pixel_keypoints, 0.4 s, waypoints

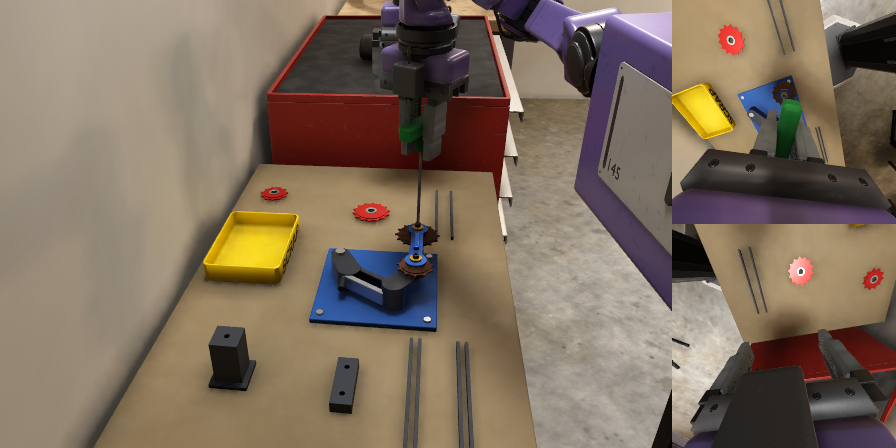R 120 -222 972, 3 86 51, -99 -4 14, 94. L 108 -100 780, 3 86 51, 79 30 -54, 21. Base. Camera 506, -3 -86 -51

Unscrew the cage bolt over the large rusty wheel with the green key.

R577173500 L588233496586380500582371493 B500500500
